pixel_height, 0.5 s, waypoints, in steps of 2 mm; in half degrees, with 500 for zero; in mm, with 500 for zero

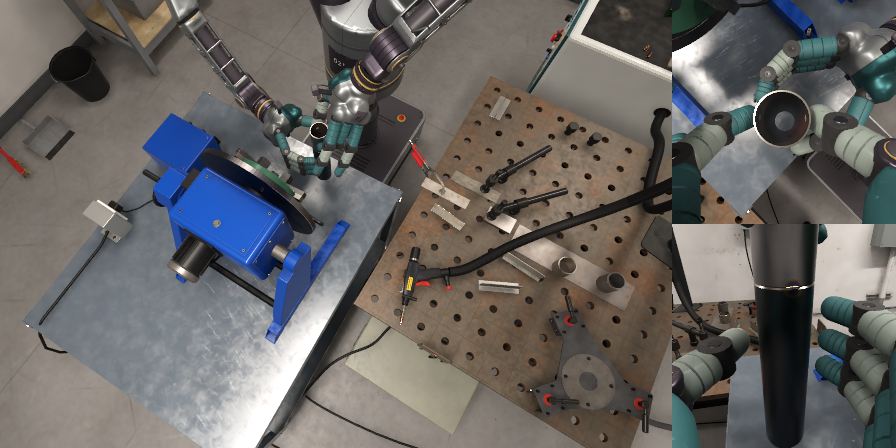R -95 1203 651, 74 1 -67, -67 0 -74, 75, tips 0 -53 232, 37 50 235, 0 50 235, -37 50 235. L -85 1070 647, -53 84 -12, -23 0 97, 48, tips 0 38 231, 37 -125 232, 0 -38 234, -37 -124 232. Camera 2332, -3 95 32, 100 4 0

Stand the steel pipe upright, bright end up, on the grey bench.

R308141573500500500510t500495500i500505500m500505500r500505500 L324137627500500500485t500478492i500500500m500534489r500500500
